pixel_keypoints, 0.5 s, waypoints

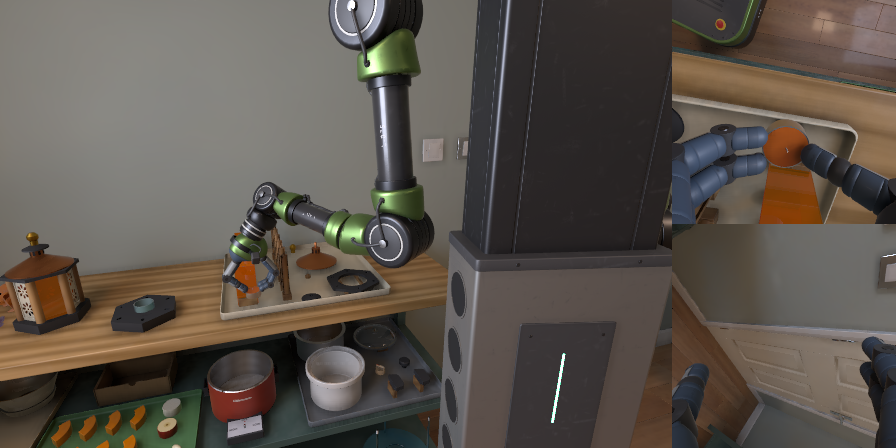R 560 -92 1087, 10 27 96, 3 -96 27, 126, tips 0 -75 146, 12 74 147, -12 74 147. L -207 168 923, 4 96 29, -94 13 -31, 25, tips 0 21 130, 12 -21 131, -12 -20 131. Base. Camera 487, -3 -96 -29

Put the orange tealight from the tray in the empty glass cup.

R703429501688488501683419501i500500500m500500500 L314538469316608472329604468t500496498i500504499m500503500 B500500500
